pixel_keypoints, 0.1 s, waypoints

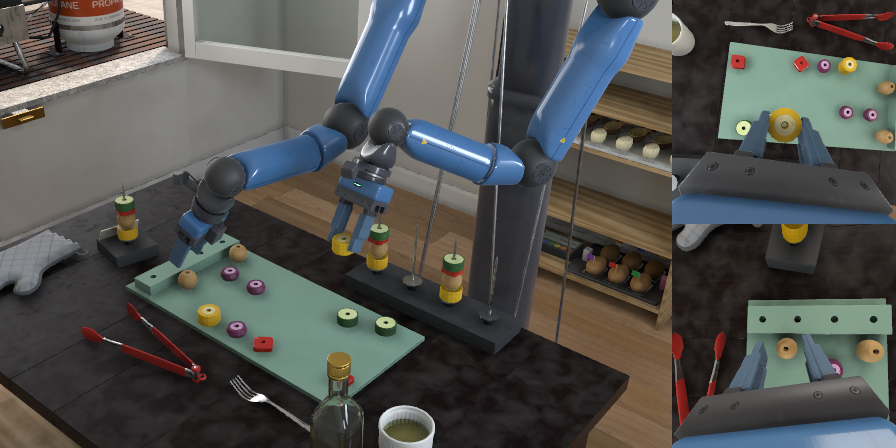R -301 58 1746, -43 65 63, 50 -41 77, 50. L 17 31 1620, -35 93 13, -72 -35 60, 41. Base. Camera 993, 2 -87 -48

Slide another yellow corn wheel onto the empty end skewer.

R372492504341562503363539503 L571426490537509490559525491 B500499499
